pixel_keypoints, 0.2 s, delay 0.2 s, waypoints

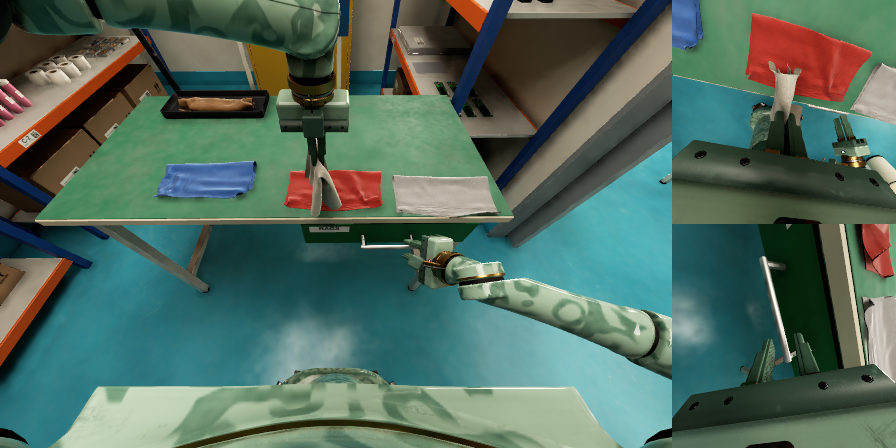R 193 67 594, -31 -17 93, 1 -98 -18, 28. L -36 -130 444, 0 55 83, 100 0 1, 3. Base. Head 0 56. Camera 1262, 0 -56 -83

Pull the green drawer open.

R604560505570549504571523502 L475309501485401500476401501 B500500500 E503500
